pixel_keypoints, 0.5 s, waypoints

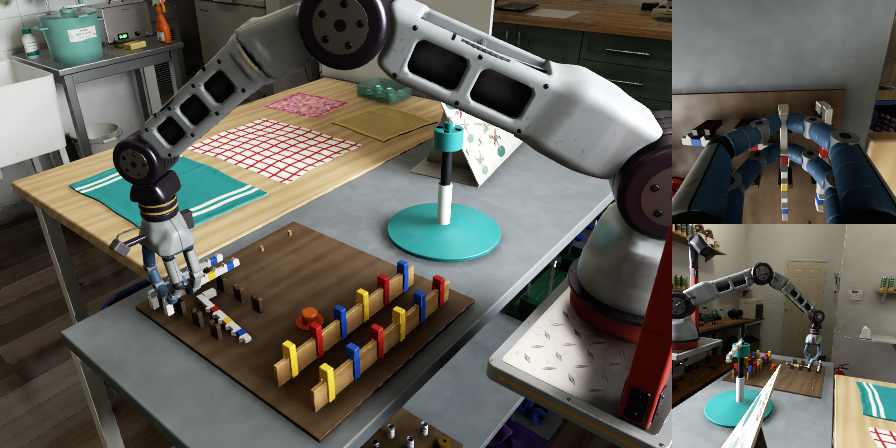R -274 113 1004, 4 87 49, -74 -30 60, 3, tips 18 -9 145, 18 9 145, -18 9 146, -18 -10 145. Base. Camera 1499, -4 -87 -49

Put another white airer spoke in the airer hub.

R365412479379512480375506479t500514493i500478489m500479489r500520490 B500500500
